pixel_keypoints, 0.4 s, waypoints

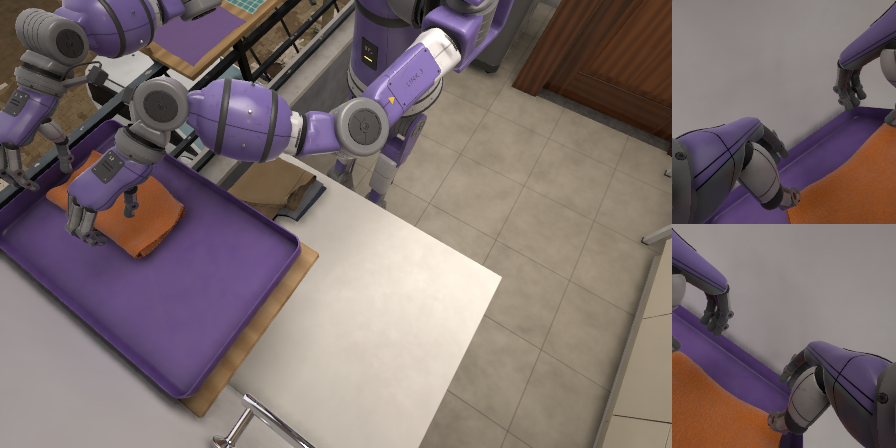R -499 -86 597, -13 72 69, -43 58 -69, 45, tips 15 17 124, 21 77 125, 4 77 125, -13 77 121. L -368 -6 561, -28 62 73, 59 -48 64, 44, tips 15 -17 124, 21 -76 125, 4 -77 125, -13 -77 122. Base. Camera 1739, -1 -40 -92

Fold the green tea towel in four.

R190259450254346475217378484t500500500i500500500m500500500r500500500 L269345440315417465276447479t500500500i499499500m500499501r500500500 B500500500
